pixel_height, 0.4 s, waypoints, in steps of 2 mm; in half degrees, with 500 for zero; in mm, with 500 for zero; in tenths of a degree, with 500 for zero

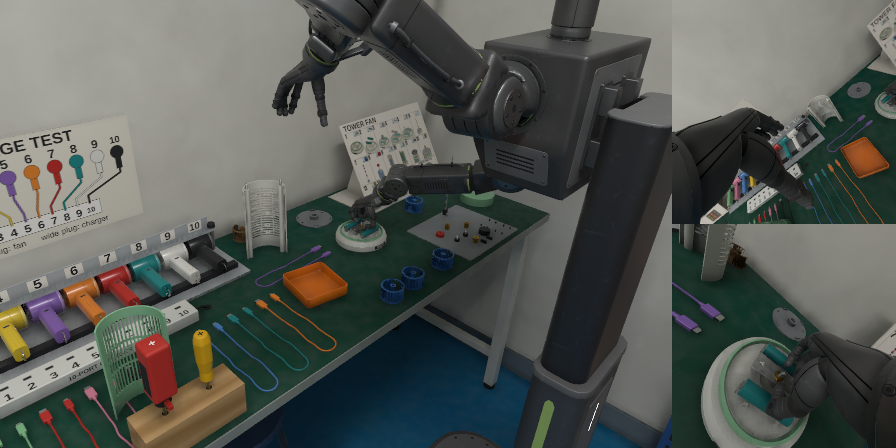R 93 738 1346, -6 100 -2, -72 -2 70, 17, tips 14 19 90, 15 59 91, 5 37 57, -8 34 50, -18 33 46. L -51 296 975, 0 100 0, 70 0 -71, 81, tips 13 10 103, 18 -89 104, 3 -90 105, -11 -90 102, -24 -88 86. Base. Camera 1582, 1 48 88, 100 -2 0

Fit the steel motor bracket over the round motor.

R361226421500500500508t499495500i498505501m500500506r500500503l500500503 L305114643500500500500 B500500500
